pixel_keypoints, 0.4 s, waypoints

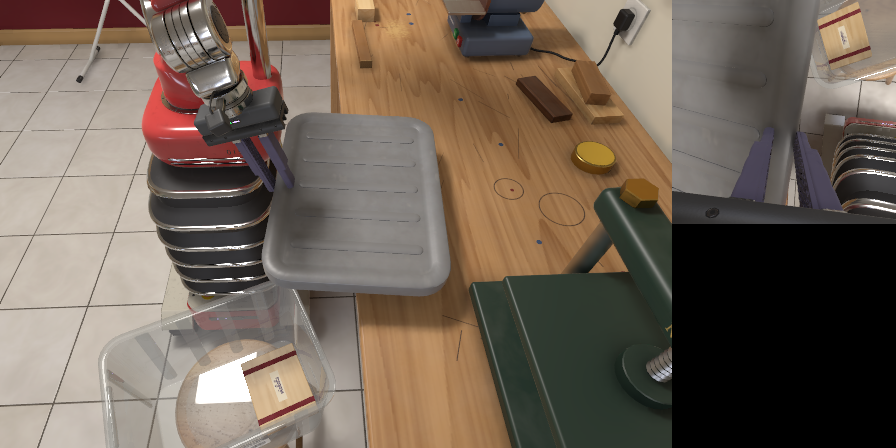R -98 -75 747, 31 60 74, -95 15 27, 24. Camera 1470, 1 -63 -78

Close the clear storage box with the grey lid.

R363369474401462461393459460
